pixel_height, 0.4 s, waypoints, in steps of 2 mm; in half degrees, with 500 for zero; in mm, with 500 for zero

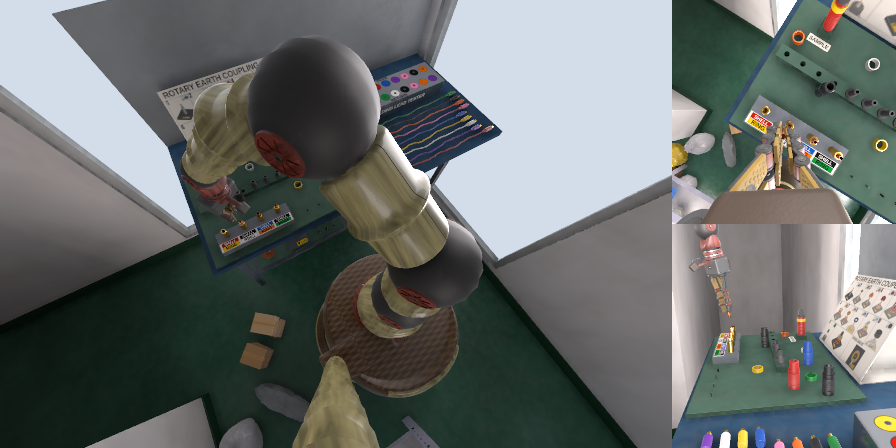R -327 710 355, -17 98 9, 45 -1 89, 5. Camera 1736, 0 91 42, 100 0 0

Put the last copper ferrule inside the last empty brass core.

R215222506500499502495
